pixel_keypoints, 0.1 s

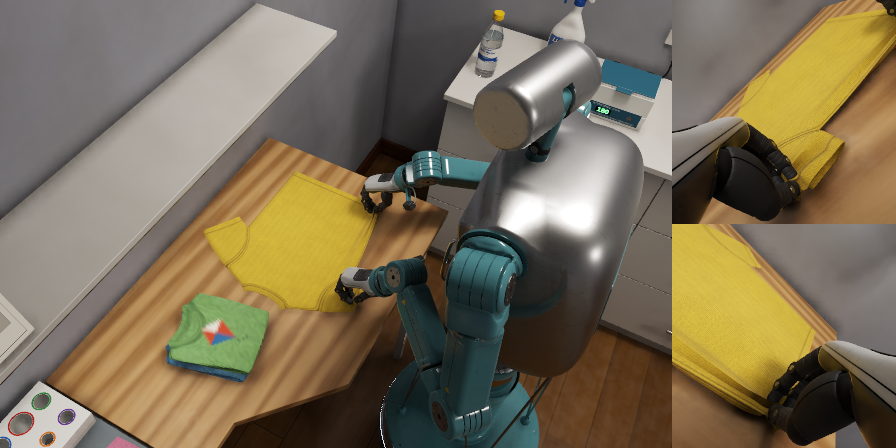R 102 -40 1685, -7 63 78, -88 -41 25, 0, tips 16 43 121, 24 54 123, 4 56 123. L 44 173 1502, -7 62 78, 88 41 -25, 0, tips 16 -43 121, 21 -57 124, 4 -54 122. Base. Camera 1272, 4 -64 -76

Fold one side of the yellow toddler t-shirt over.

R542430502540479501533474501t503524488i496484493m500491497 L522567502521613502513608502t503476488i499519492m501505498 B500500500
